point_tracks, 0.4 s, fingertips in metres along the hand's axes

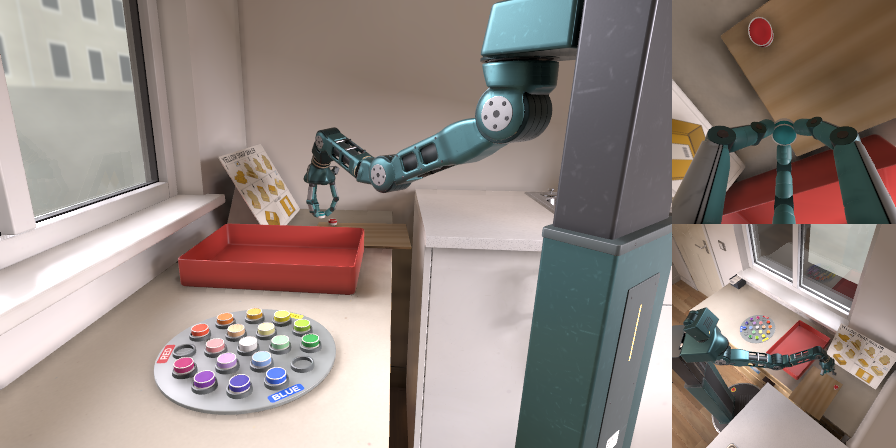R -51 -40 1361, 0 96 28, 45 25 -86, 25, tips 0 -21 152, 19 11 152, -17 10 152. Base. Camera 1239, -1 -96 -27
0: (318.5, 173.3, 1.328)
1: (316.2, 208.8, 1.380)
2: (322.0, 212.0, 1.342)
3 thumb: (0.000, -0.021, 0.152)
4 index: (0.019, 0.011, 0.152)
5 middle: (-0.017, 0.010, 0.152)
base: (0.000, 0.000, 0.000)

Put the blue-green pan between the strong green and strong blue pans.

0: (299.6, 167.2, 1.238)
1: (298.6, 206.2, 1.283)
2: (303.2, 208.1, 1.259)
3 thumb: (0.000, -0.012, 0.148)
4 index: (0.005, 0.003, 0.146)
5 middle: (-0.005, 0.003, 0.146)
